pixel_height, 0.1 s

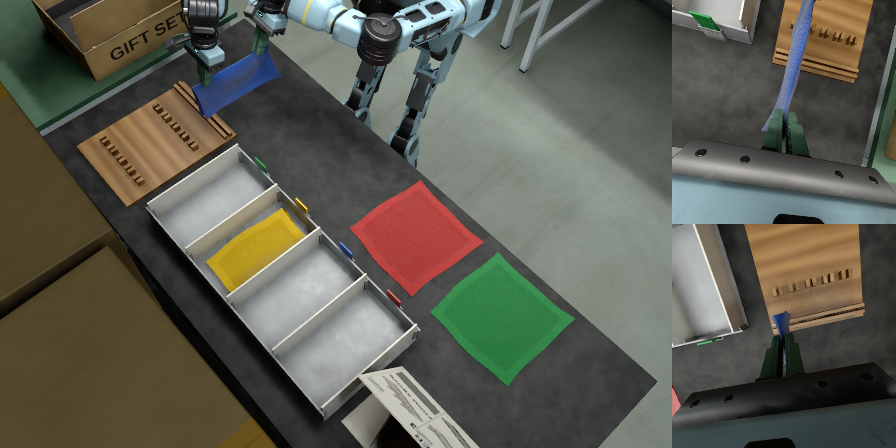R -347 1273 1163, -15 98 -14, -65 1 76, 6. L -213 1272 1276, -31 91 -27, -66 0 75, 7. Base. Camera 1479, 0 87 50, 100 0 0

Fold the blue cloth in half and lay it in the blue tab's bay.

R202080207500499500502 L255048207500500500501
